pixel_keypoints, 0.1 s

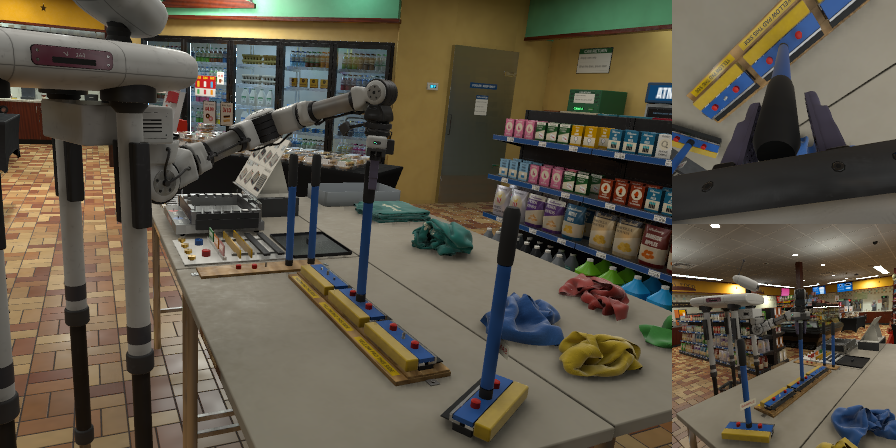R 92 -104 1364, -8 97 23, 4 -23 97, 40. Base. Camera 583, 6 -97 -24

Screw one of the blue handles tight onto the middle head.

R540366500536439500533434499 B500500500
